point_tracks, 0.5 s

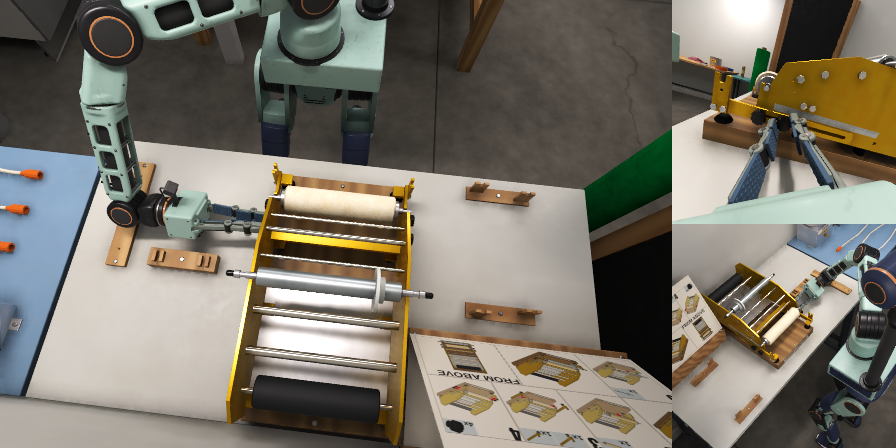R -165 -4 839, 99 11 -3, -9 63 -77, 23. Base. Camera 871, 1 -33 -94
0: (202.0, 214.8, 0.843)
1: (259.9, 215.0, 0.856)
2: (255.0, 227.5, 0.823)
base: (0.000, 0.000, 0.000)

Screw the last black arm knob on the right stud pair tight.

0: (201.1, 214.9, 0.841)
1: (257.2, 213.3, 0.834)
2: (256.4, 228.3, 0.843)
